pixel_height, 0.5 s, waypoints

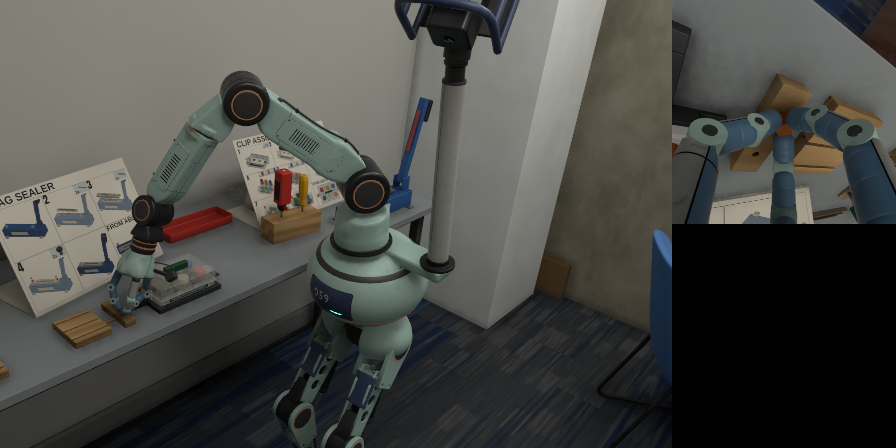R -440 884 1306, -24 93 -27, -62 -36 -70, 8, tips 0 -11 145, 10 5 146, -13 7 146. Base. Camera 920, 4 43 90, 100 -8 0

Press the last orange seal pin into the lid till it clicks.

R125297063500500500506t500520487i473486479m529484478 B500500500
